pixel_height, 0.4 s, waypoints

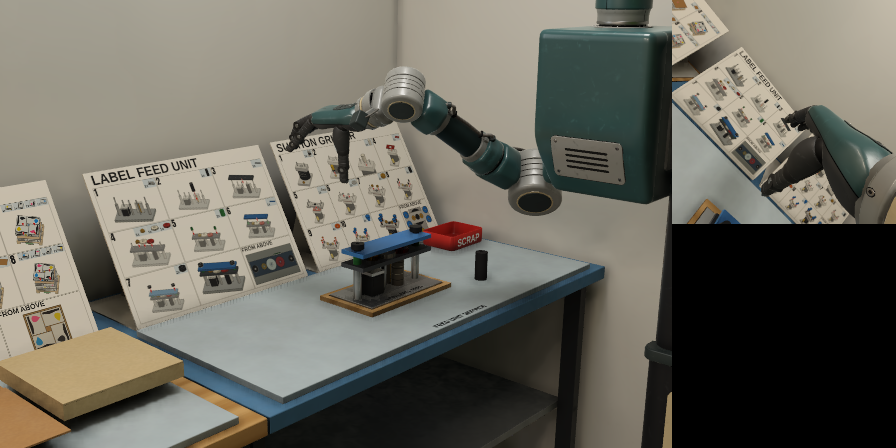R -33 310 1599, -28 89 37, -80 -42 42, 96, tips 15 -12 123, 21 106 124, 4 106 125, -13 107 122, -28 104 102. Base. Camera 597, 0 26 97, 100 0 0

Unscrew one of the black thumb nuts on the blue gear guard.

R347200211453527474500t500500500i500500500m500500500r500500500l500500500 B500500500
